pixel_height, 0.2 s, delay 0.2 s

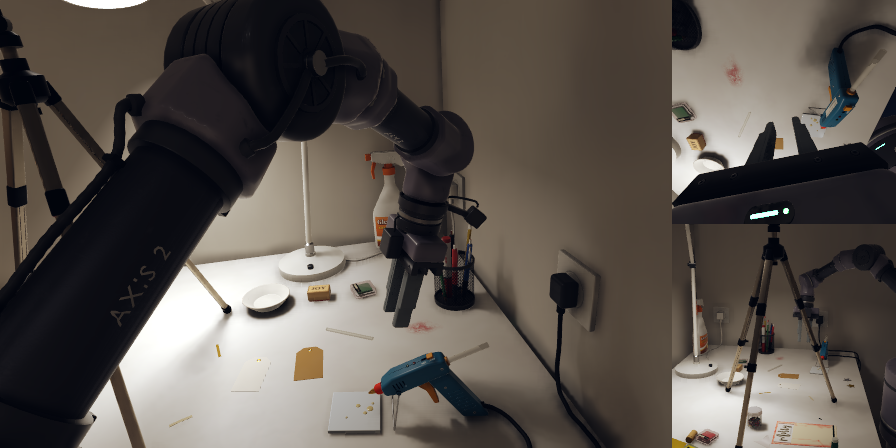R 50 364 558, -27 96 3, 23 9 -97, 29. Camera 480, -4 35 94, 99 12 0

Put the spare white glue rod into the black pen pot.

R383309096499532509500
